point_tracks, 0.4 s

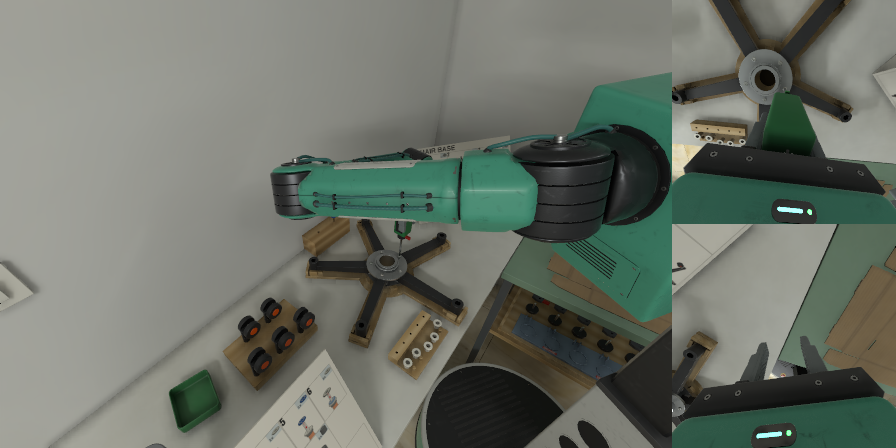R 632 -46 1058, 6 76 65, 98 7 -17, 47. L 219 -1 957, 5 76 65, 70 -49 51, 42. Base. Camera 852, -5 -76 -65
0: (533.5, 179.5, 0.980)
1: (510.3, 208.9, 1.063)
2: (531.7, 210.1, 1.052)
10: (410.5, 190.7, 0.879)
11: (412.0, 218.0, 0.973)
12: (400.2, 227.8, 0.941)
base: (0.000, 0.000, 0.000)

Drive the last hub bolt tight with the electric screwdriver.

0: (533.6, 179.5, 0.980)
1: (510.4, 209.0, 1.063)
2: (531.8, 210.2, 1.052)
10: (410.2, 192.9, 0.884)
11: (410.8, 220.6, 0.976)
12: (400.9, 228.8, 0.949)
